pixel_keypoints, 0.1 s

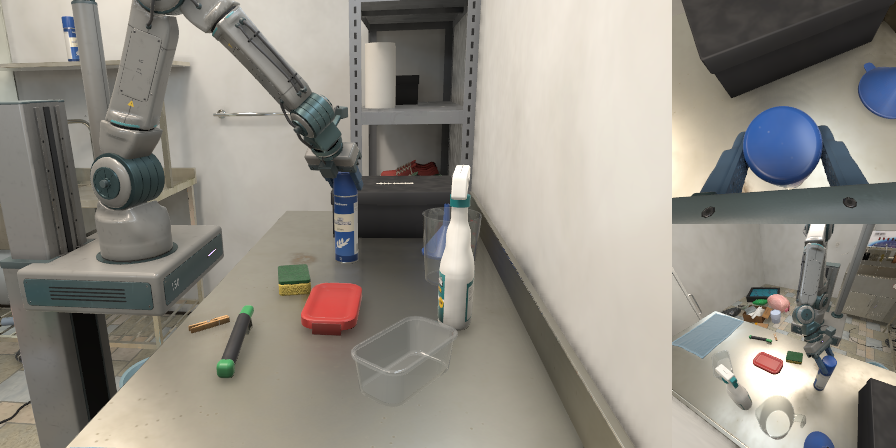R 23 -94 1162, 31 54 78, 90 9 -42, 55. Camera 1306, -2 -96 -27

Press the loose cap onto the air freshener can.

R493386500497436498522438502
